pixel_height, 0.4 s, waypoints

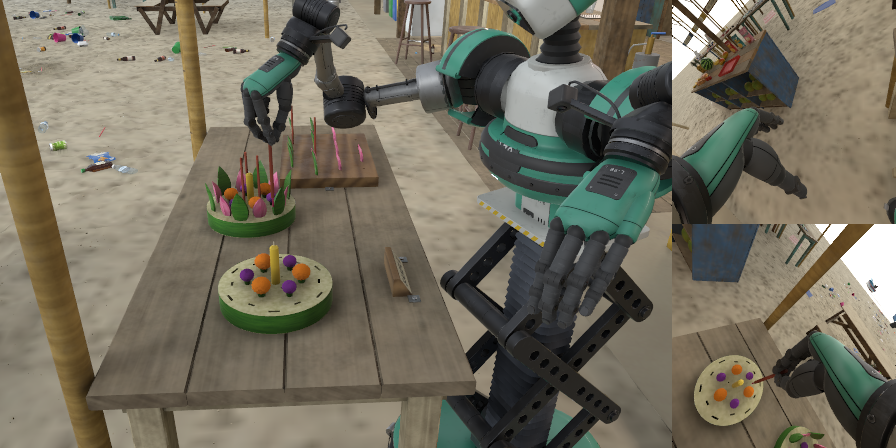R -113 310 952, -1 100 0, -83 -1 -56, 0, tips 15 39 124, 24 49 125, 6 51 125, -10 40 63, -22 39 58. L 249 332 514, 0 100 0, 74 0 68, 96, tips 15 12 123, 21 -106 124, 4 -106 125, -13 -107 122, -28 -104 102. Base. Camera 612, 0 45 89, 100 0 0

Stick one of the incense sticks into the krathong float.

R269134301499500500500t500501499i500499500m500499499r500500500l500500500 L566281281500500500500 B500508510
